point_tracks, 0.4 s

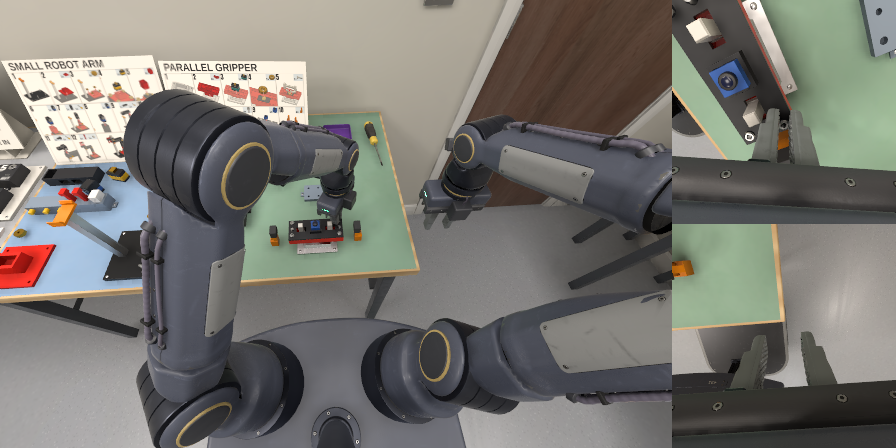R 221 -3 588, 0 52 85, 100 -6 4, 32. L 1 -18 707, 0 52 85, 42 -77 47, 9. Base. Head -4 58. Camera 670, 0 -53 -85
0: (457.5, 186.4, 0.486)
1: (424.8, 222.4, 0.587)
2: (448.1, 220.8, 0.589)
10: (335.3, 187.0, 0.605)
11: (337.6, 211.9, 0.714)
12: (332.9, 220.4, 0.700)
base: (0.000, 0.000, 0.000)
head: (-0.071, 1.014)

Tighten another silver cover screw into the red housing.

0: (457.3, 186.4, 0.486)
1: (424.6, 222.3, 0.587)
2: (447.9, 220.8, 0.589)
10: (336.9, 185.9, 0.607)
11: (341.5, 213.9, 0.712)
12: (332.0, 216.4, 0.708)
